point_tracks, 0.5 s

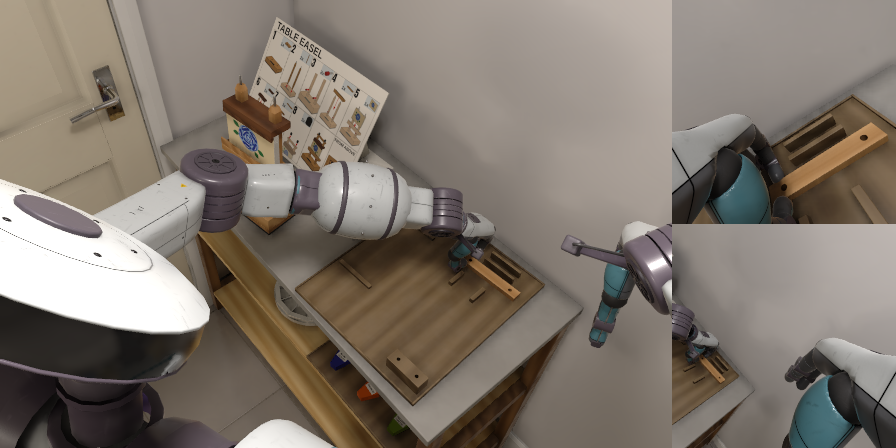R 382 98 845, 0 65 76, 52 -65 56, 119, tips 21 -14 152, 30 130 154, 6 130 155. L 297 84 1401, -4 67 74, -74 48 -48, 8, tips 24 -37 133, 26 -77 135, 8 -54 85. Base. Camera 1129, 0 -65 -76
0: (646.3, 239.7, 0.754)
1: (598.7, 332.5, 0.807)
2: (625.7, 260.0, 0.884)
3: (0.021, -0.014, 0.152)
4: (0.030, 0.130, 0.154)
5: (0.006, 0.130, 0.155)
10: (476.3, 224.3, 1.313)
11: (461.6, 262.7, 1.395)
12: (469.3, 256.6, 1.408)
13: (0.024, -0.037, 0.133)
14: (0.026, -0.077, 0.135)
15: (0.008, -0.054, 0.085)
base: (0.000, 0.000, 0.000)

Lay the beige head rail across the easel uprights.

0: (646.3, 239.7, 0.754)
1: (598.7, 332.4, 0.807)
2: (625.7, 260.0, 0.884)
10: (477.1, 221.1, 1.305)
11: (463.3, 259.1, 1.389)
12: (468.9, 254.6, 1.398)
13: (0.025, -0.046, 0.129)
14: (0.028, -0.066, 0.131)
15: (0.009, -0.054, 0.080)
